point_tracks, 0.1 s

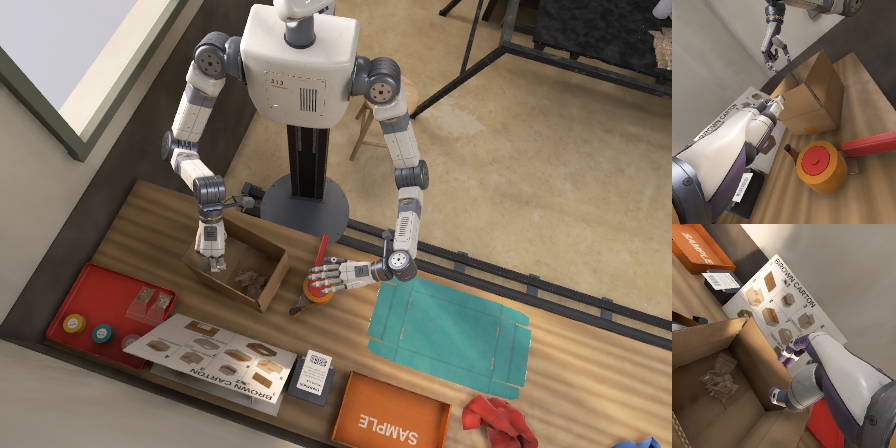R -333 94 1233, -10 47 88, 2 88 -47, 43, tips 15 18 124, 24 76 126, 6 75 125, -10 40 66, -22 39 60. L 4 167 1316, -48 37 80, 87 10 48, 30, tips 56 -104 74, 27 -144 97, 5 -153 102, -18 -145 97, -40 -123 85. Base. Camera 2241, 6 -38 -92
0: (214.1, 237.2, 1.127)
1: (221.5, 245.5, 1.247)
2: (219.3, 265.3, 1.218)
3: (0.015, 0.018, 0.124)
4: (0.024, 0.076, 0.126)
5: (0.006, 0.075, 0.125)
6: (-0.010, 0.040, 0.066)
7: (-0.022, 0.039, 0.060)
10: (356.2, 265.6, 1.220)
11: (343.1, 277.1, 1.327)
12: (329.1, 276.5, 1.304)
13: (0.056, -0.104, 0.074)
14: (0.027, -0.144, 0.097)
15: (0.005, -0.153, 0.102)
16: (-0.018, -0.145, 0.097)
17: (-0.040, -0.123, 0.085)
base: (0.000, 0.000, 0.000)

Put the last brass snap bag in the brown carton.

0: (189.1, 246.2, 1.113)
1: (199.7, 249.6, 1.236)
2: (195.9, 270.9, 1.211)
3: (0.015, 0.017, 0.124)
4: (0.024, 0.077, 0.126)
5: (0.006, 0.076, 0.125)
7: (-0.021, 0.039, 0.059)
10: (356.1, 265.7, 1.220)
11: (343.0, 277.2, 1.327)
12: (328.9, 276.6, 1.303)
14: (0.027, -0.143, 0.098)
15: (0.005, -0.154, 0.102)
17: (-0.040, -0.122, 0.086)
